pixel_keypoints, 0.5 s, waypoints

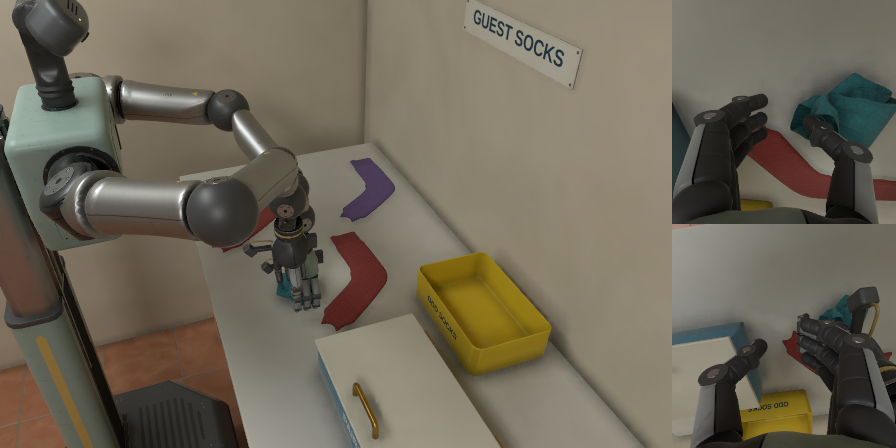R -97 133 1248, 0 77 64, -28 -61 74, 38, tips 0 -29 145, 23 27 146, 0 27 146, -23 27 146. L -81 183 1399, 2 85 53, -27 -51 82, 42, tips 0 32 145, 23 -27 146, 0 -27 147, -23 -27 146. Base. Camera 1017, -1 -81 -58

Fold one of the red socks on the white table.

R448520522453595518449565522t500500500i500500500m500500500r500500500 L461517489462568487466588491t500497500i500500500m500500499r500500500 B500500500
